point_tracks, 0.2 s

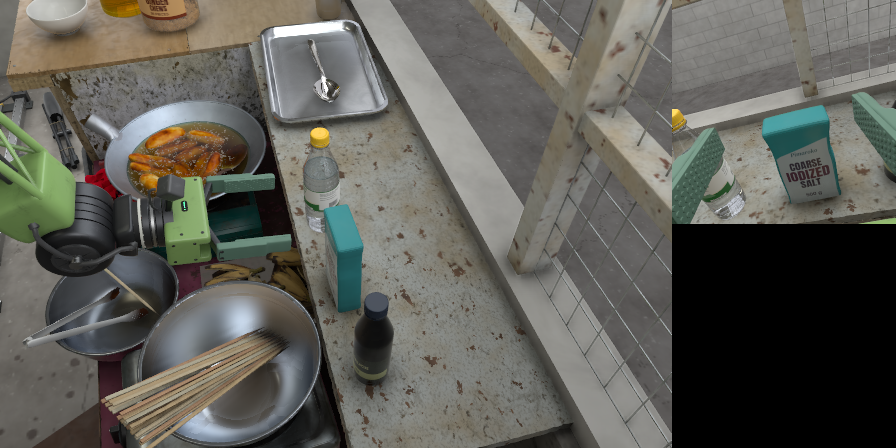R -84 -17 759, 96 -10 27, 25 73 -64, 104. Base. Camera 774, -1 -66 -75
0: (179.0, 218.9, 0.727)
1: (263.9, 178.7, 0.798)
2: (280.8, 245.2, 0.719)
base: (0.000, 0.000, 0.000)

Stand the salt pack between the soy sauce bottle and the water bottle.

0: (178.4, 214.8, 0.721)
1: (264.1, 174.6, 0.792)
2: (281.0, 241.1, 0.713)
